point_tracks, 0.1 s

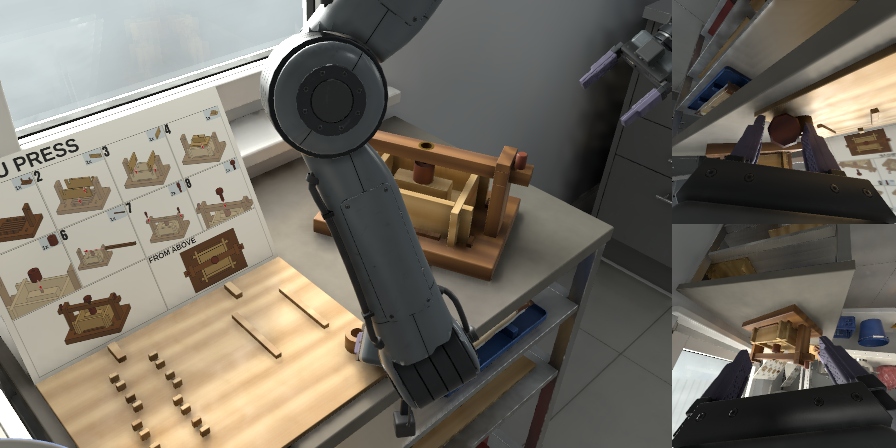R 482 -222 1236, -72 66 21, 52 72 -46, 94. L 65 174 970, -14 17 98, -97 -23 -10, 52. Base. Camera 756, 2 -80 -60
0: (662.0, 50.3, 1.211)
1: (584.4, 78.1, 1.262)
2: (629.3, 119.1, 1.210)
10: (401.9, 348.9, 0.853)
11: (356.8, 342.6, 0.966)
12: (406.1, 353.5, 0.973)
base: (0.000, 0.000, 0.000)

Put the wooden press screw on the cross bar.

0: (662.1, 50.3, 1.211)
1: (584.5, 78.0, 1.262)
2: (629.3, 119.1, 1.210)
10: (401.9, 348.8, 0.853)
11: (370.7, 345.6, 0.968)
12: (392.4, 350.4, 0.971)
